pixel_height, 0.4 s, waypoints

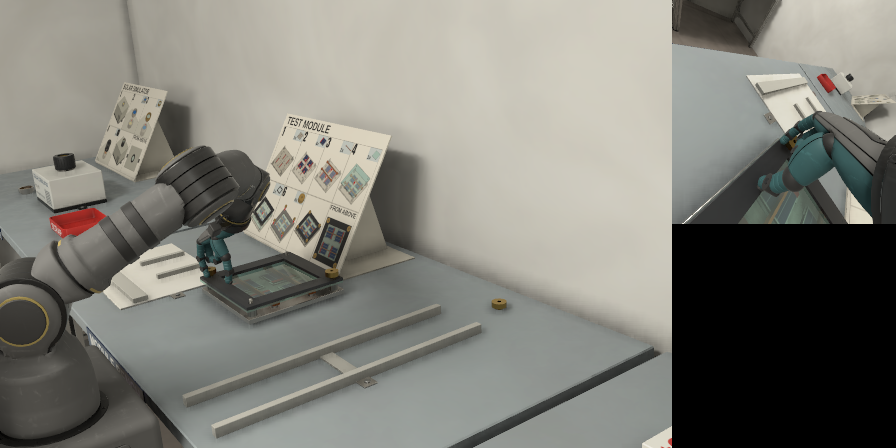R -264 512 1356, 0 100 0, -74 0 67, 35, tips 13 5 104, 14 68 106, 6 36 62. Base. Camera 565, -2 30 95, 100 8 0

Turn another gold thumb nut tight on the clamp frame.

R216269052500500500504t500500500i498509499m499500499 B500500500
